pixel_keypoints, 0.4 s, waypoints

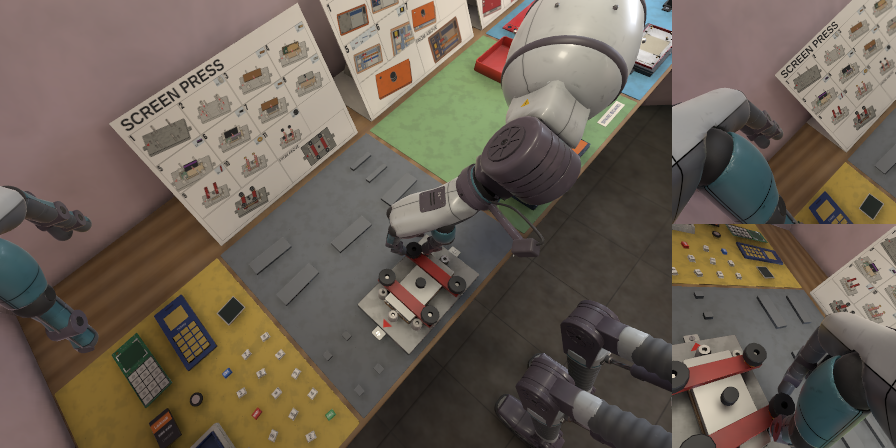R 140 43 619, 11 48 87, -99 -6 16, 12, tips 17 35 153, 24 80 155, 9 56 78. L -280 55 371, 10 47 88, 43 77 -47, 119, tips 21 14 152, 30 -130 154, 6 -130 154. Camera 648, -10 -47 -88

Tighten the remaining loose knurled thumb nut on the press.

R584483500588534499566532501t500497500i500503499m500499501 L131496499245665499235501499t500500500i500500500m500500500
